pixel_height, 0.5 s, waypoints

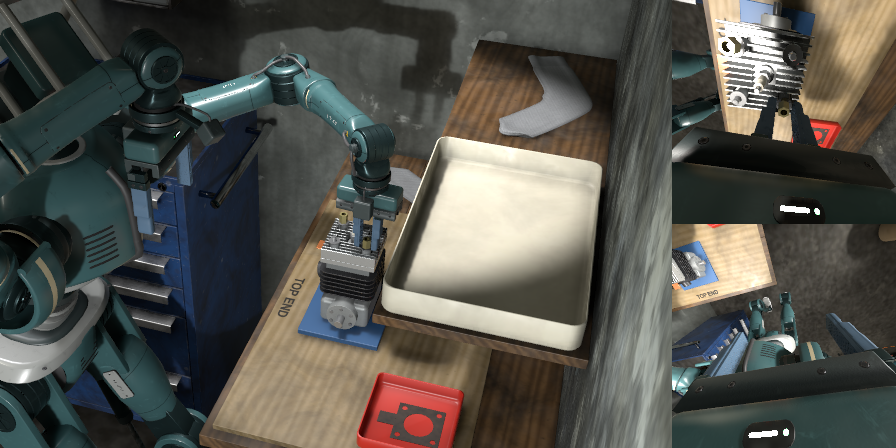R -209 713 1006, 0 100 0, -29 0 -96, 110. L 88 1022 1325, 0 100 -1, 94 0 -35, 22. Base. Camera 1240, 2 60 80, 100 -3 0

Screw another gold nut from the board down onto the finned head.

R165198527 L366239219500535499478 B500500500
